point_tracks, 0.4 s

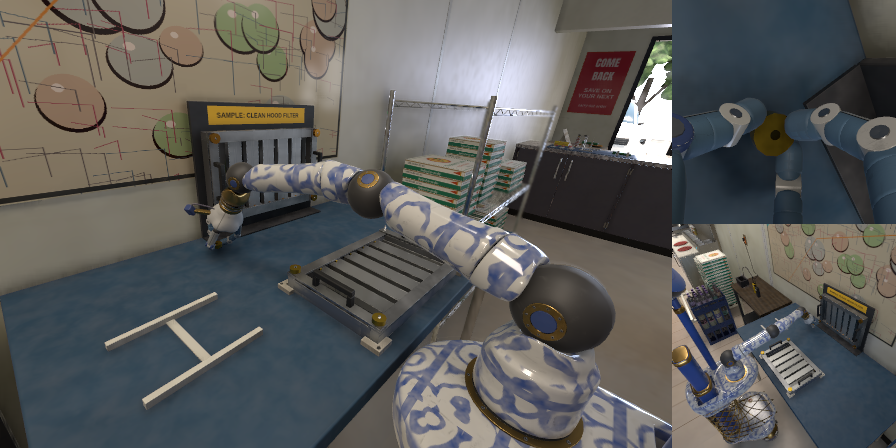R -345 50 877, -49 63 60, 20 -59 78, 17, tips 0 -21 146, 8 5 142, -15 13 146. Base. Camera 1301, 7 -92 -39
0: (226.4, 213.0, 0.805)
1: (211.7, 244.5, 0.862)
2: (218.3, 236.2, 0.891)
3: (0.000, -0.021, 0.146)
4: (0.008, 0.005, 0.142)
5: (-0.015, 0.013, 0.146)
base: (0.000, 0.000, 0.000)

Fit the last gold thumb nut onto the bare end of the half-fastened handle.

0: (226.0, 209.0, 0.798)
1: (212.1, 239.9, 0.859)
2: (217.0, 233.7, 0.882)
3: (0.000, -0.017, 0.145)
4: (0.014, 0.008, 0.145)
5: (-0.014, 0.005, 0.145)
